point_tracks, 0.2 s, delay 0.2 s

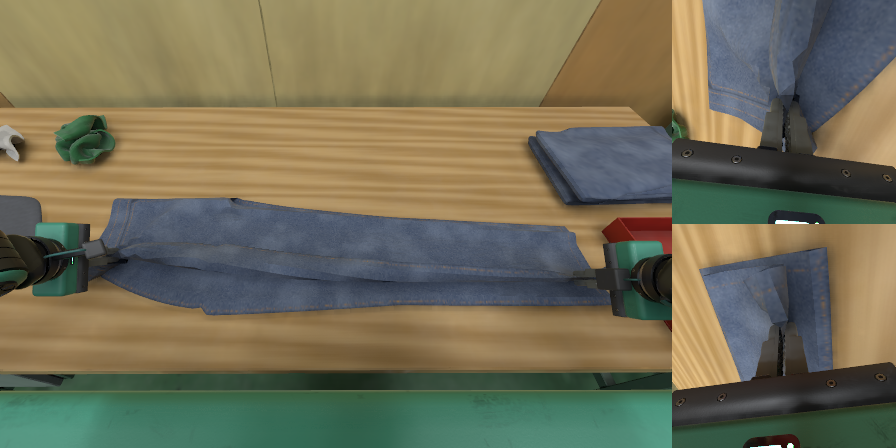R 450 98 536, 1 16 99, 0 99 -16, 4. L -431 59 563, 0 5 100, 0 100 -5, 4. Base. Head 0 52. Camera 1335, 0 -61 -79
0: (652.3, 278.8, 0.418)
1: (581.9, 270.5, 0.538)
2: (583.7, 283.9, 0.534)
10: (47.0, 258.5, 0.443)
11: (108.2, 260.4, 0.562)
12: (108.7, 247.6, 0.563)
base: (0.000, 0.000, 0.000)
head: (-0.001, 0.907)

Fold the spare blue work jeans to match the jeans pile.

0: (650.8, 282.5, 0.420)
1: (581.4, 274.6, 0.540)
2: (582.9, 285.8, 0.537)
10: (49.8, 262.3, 0.446)
11: (109.7, 263.1, 0.565)
12: (110.1, 249.7, 0.566)
head: (-0.003, 0.907)
